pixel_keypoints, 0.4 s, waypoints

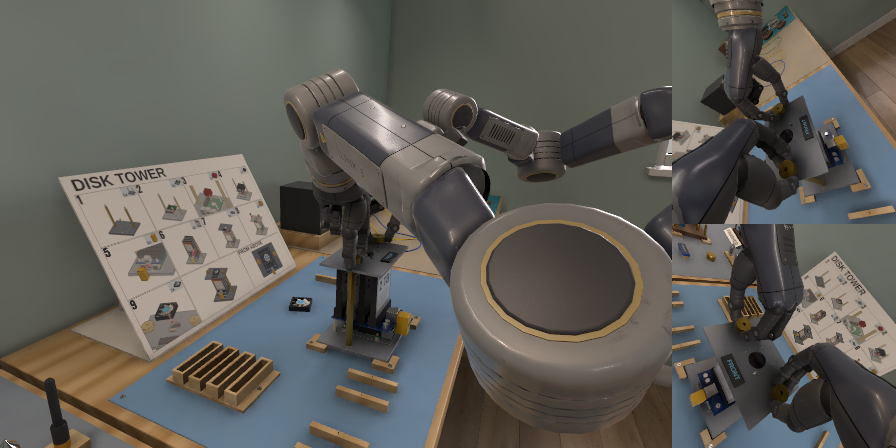R 74 19 674, -2 96 27, -99 1 -11, 16, tips 15 31 124, 24 62 125, 5 62 125, -10 41 57, -21 40 52. L 23 48 572, -2 96 27, -23 26 -94, 16, tips 16 -30 124, 24 -62 125, 6 -62 124, -10 -42 56, -22 -41 51. Base. Camera 362, 2 -96 -27

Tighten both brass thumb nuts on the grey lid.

R544412500546516488536512513t501509498i500495499m500495498r500501499l500500500 L517427501508548522521545480t500492497i499504499m500503499r499499500l501501501 B500500500
